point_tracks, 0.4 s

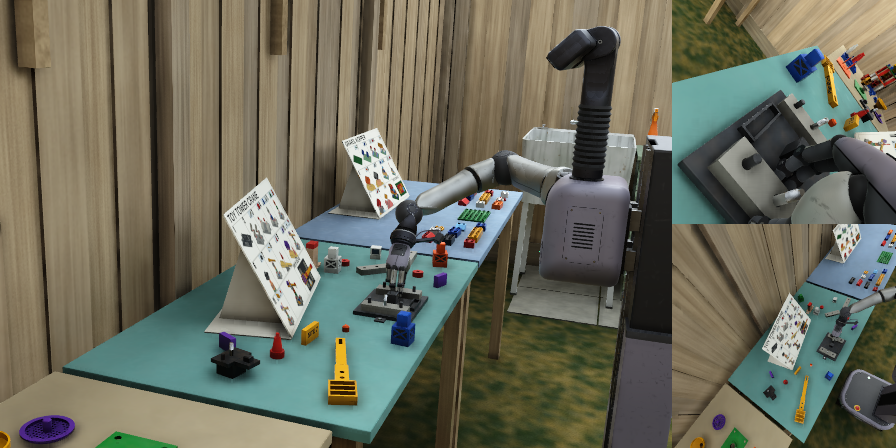R 156 165 1922, -6 97 24, -33 20 -92, 27, tips 13 18 105, 20 58 105, 5 58 105, -9 36 47. Base. Camera 651, 4 -97 -25
0: (401.8, 243.0, 1.894)
1: (400.3, 287.1, 1.944)
2: (395.4, 292.5, 1.900)
3: (0.013, 0.018, 0.105)
4: (0.020, 0.058, 0.105)
5: (0.005, 0.058, 0.105)
6: (-0.009, 0.036, 0.047)
base: (0.000, 0.000, 0.000)

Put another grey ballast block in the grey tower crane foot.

0: (401.8, 234.6, 1.888)
1: (400.8, 278.5, 1.943)
2: (395.1, 284.8, 1.890)
3: (0.013, 0.013, 0.105)
4: (0.020, 0.064, 0.105)
5: (0.006, 0.063, 0.105)
